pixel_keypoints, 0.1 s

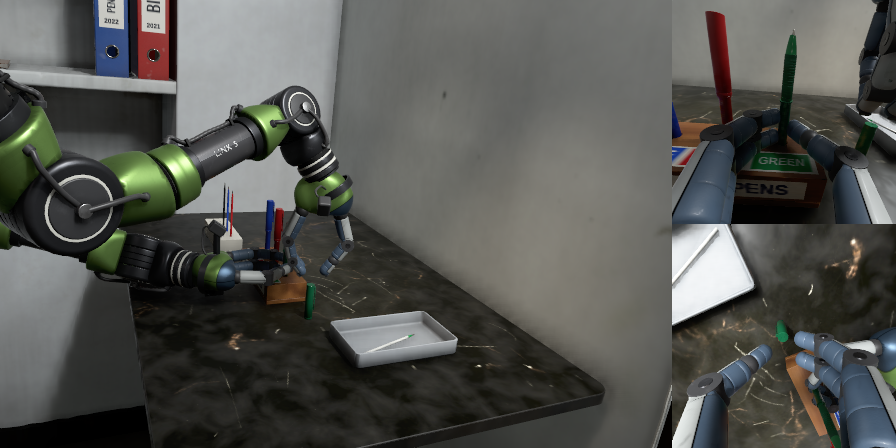R -36 65 858, -16 96 25, -98 -12 -15, 22, tips 0 -20 146, 12 19 147, -12 19 147. L -94 74 937, 91 -3 40, 39 31 -86, 4, tips 0 10 145, 12 -11 146, -12 -11 146. Base. Camera 1161, 9 -95 -29

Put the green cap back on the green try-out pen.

R487455503490567503461562502t500500500i500499500m500500500 L376573502447569504443563500t500486494i500515493m500512495 B500500500
